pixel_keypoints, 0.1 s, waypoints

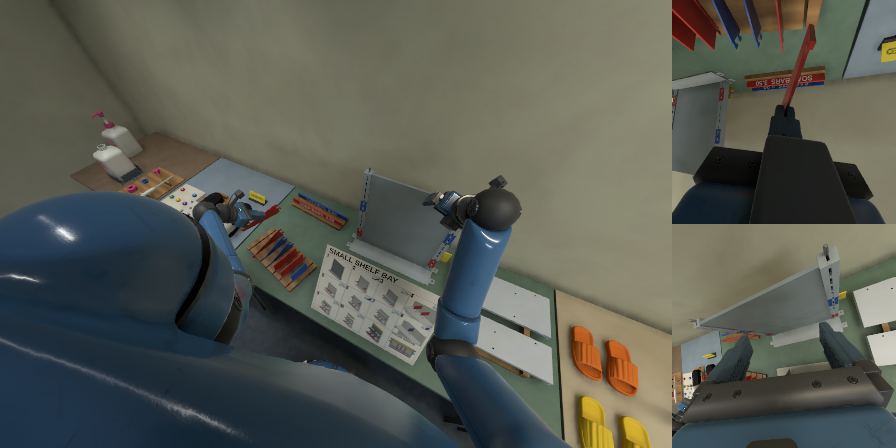R 295 -33 620, 8 -3 100, 80 59 -4, 94. L -314 -35 941, 56 1 83, -57 -72 39, 2. Base. Camera 926, 0 -62 -79

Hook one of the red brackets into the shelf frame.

R626479500588463500622499501 L408490510436489490437493497 B501500500
